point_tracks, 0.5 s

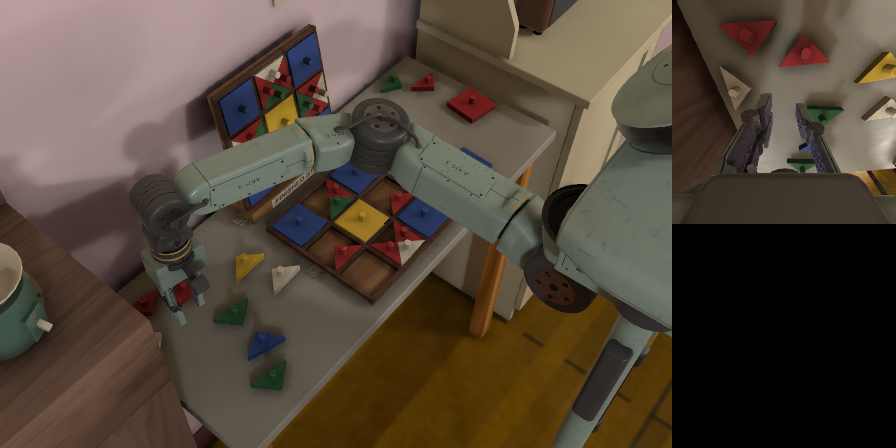R -249 132 1270, 1 65 76, 77 -49 41, 30. Base. Camera 1133, -1 -63 -77
0: (173.7, 258.0, 1.179)
1: (172.8, 310.1, 1.260)
2: (198.5, 294.0, 1.280)
base: (0.000, 0.000, 0.000)

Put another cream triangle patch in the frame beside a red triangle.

0: (129.8, 279.3, 1.162)
1: (131.2, 331.6, 1.242)
2: (156.6, 313.6, 1.265)
